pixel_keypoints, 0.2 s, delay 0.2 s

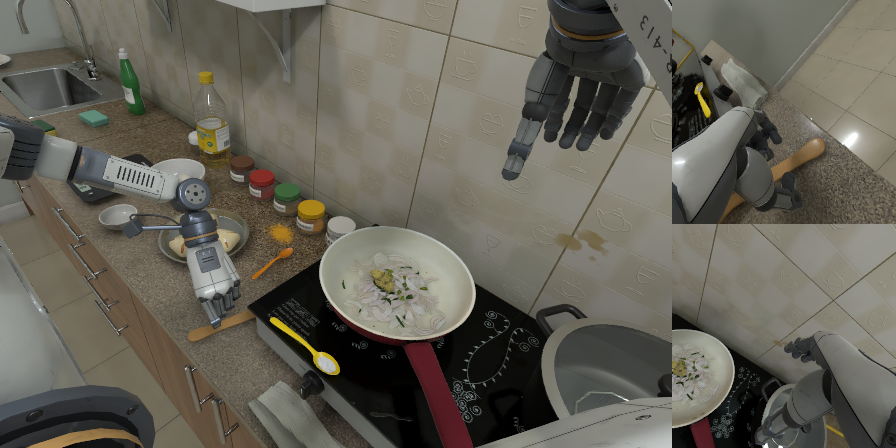R 204 -76 407, -7 79 61, 69 -40 60, 96, tips 15 -12 123, 21 106 124, 4 106 125, -13 107 122, -28 104 102. L -234 167 752, -7 79 61, -49 -56 67, 25, tips 16 -19 107, 17 -73 108, 6 -44 75, -10 -40 66, -22 -39 59. Camera 648, 7 -79 -61

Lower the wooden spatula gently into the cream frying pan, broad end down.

L373564502378622498383645504t500497499i500505498m500500499r500500499l500500500
